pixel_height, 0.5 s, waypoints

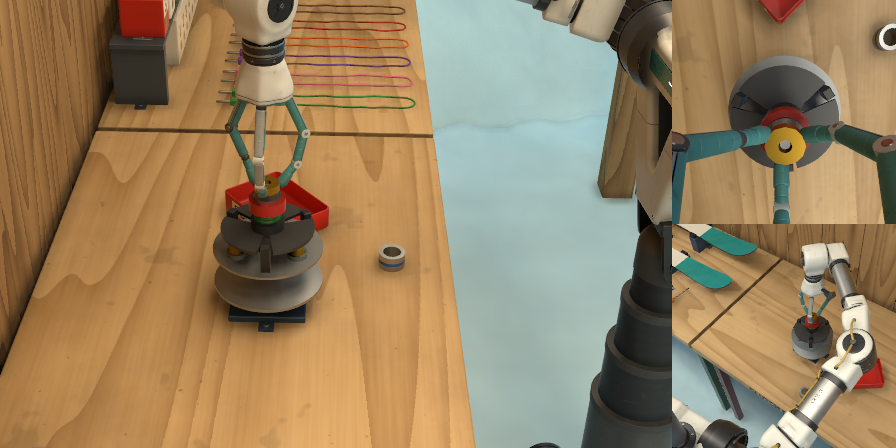R -87 865 1429, 0 100 0, 82 0 -57, 29, tips 0 -20 198, 18 13 199, -19 8 199. Camera 1082, 1 55 84, 100 -2 0

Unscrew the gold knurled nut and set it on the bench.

R266181220500361501502t500531487i460472478m545482478
